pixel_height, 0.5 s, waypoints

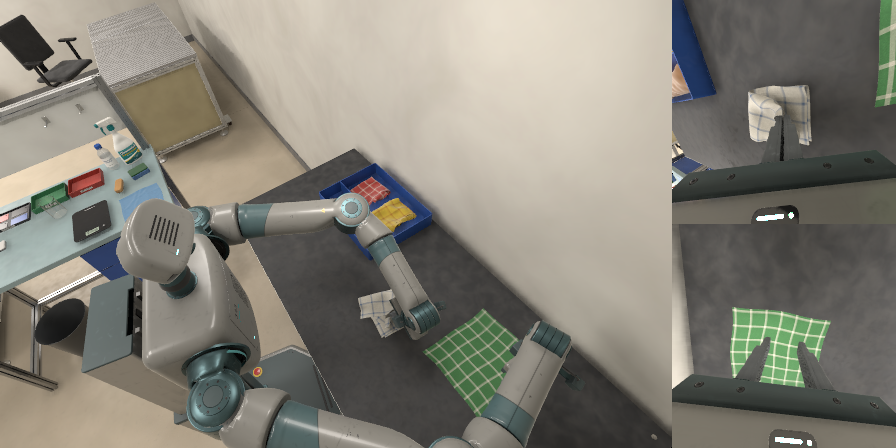R 342 1030 268, 0 100 0, -86 0 -51, 50. L 48 1102 495, -24 87 42, 41 48 -77, 2. Base. Camera 1150, -10 77 63, 99 13 0

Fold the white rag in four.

R514377120500500500500 L387302071488498493498 B500500500
